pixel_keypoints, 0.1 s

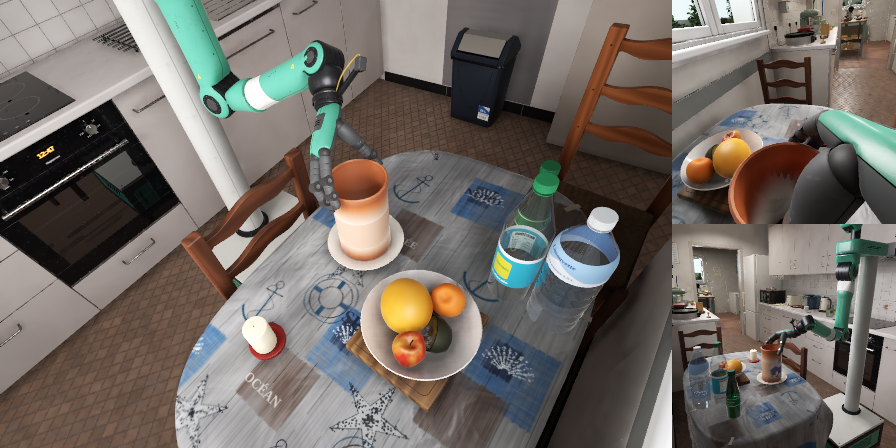R 46 -92 791, 59 75 29, -61 65 -45, 119, tips 21 -12 152, 30 142 146, 4 136 152. Camera 748, -15 -64 -75

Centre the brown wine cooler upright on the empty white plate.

R487364498539405498501463498t500481491i499514488m501511491
